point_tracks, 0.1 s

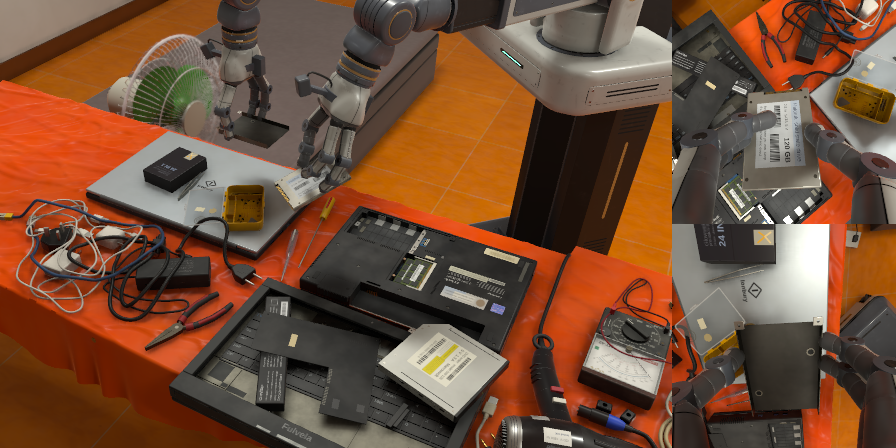R -166 -186 1254, -4 79 61, 49 -52 70, 67, tips 0 -45 145, 12 39 147, -12 39 147. L -38 -85 1041, -43 82 39, -37 -55 75, 37, tips 0 27 145, 12 -15 144, -12 -38 147. Camera 1497, 2 -79 -61
0: (239.8, 57.6, 1.181)
1: (228.5, 130.2, 1.224)
2: (256.6, 110.2, 1.285)
3: (0.000, -0.045, 0.145)
4: (0.012, 0.039, 0.147)
5: (-0.012, 0.039, 0.147)
10: (344.3, 95.0, 0.995)
11: (303.5, 157.4, 1.063)
12: (316.3, 175.8, 1.020)
13: (0.000, 0.027, 0.145)
14: (0.012, -0.015, 0.144)
15: (-0.012, -0.038, 0.147)

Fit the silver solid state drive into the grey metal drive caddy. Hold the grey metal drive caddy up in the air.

0: (240.0, 57.7, 1.181)
1: (231.2, 128.6, 1.229)
2: (254.4, 112.0, 1.280)
3: (0.000, -0.015, 0.140)
4: (0.012, 0.017, 0.143)
5: (-0.012, 0.016, 0.143)
10: (343.2, 87.8, 1.006)
11: (303.6, 147.9, 1.076)
12: (308.7, 162.1, 1.044)
13: (0.000, 0.015, 0.141)
14: (0.012, -0.014, 0.143)
15: (-0.012, -0.021, 0.144)
